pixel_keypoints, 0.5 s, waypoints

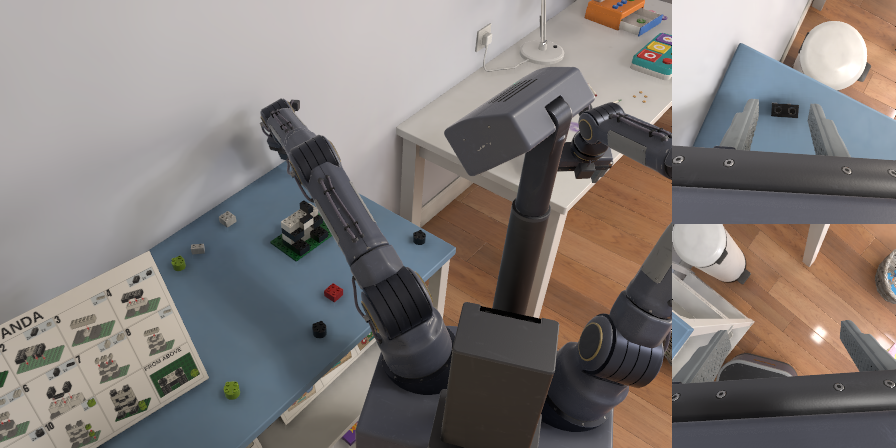R 521 -104 1517, 2 41 91, 100 -4 0, 110. L -103 -175 1862, 18 41 90, 93 23 -29, 49. Base. Camera 1193, -3 -73 -68

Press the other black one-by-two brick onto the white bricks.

R746389500701431500758428500 L454386513474423512453415512 B500500500
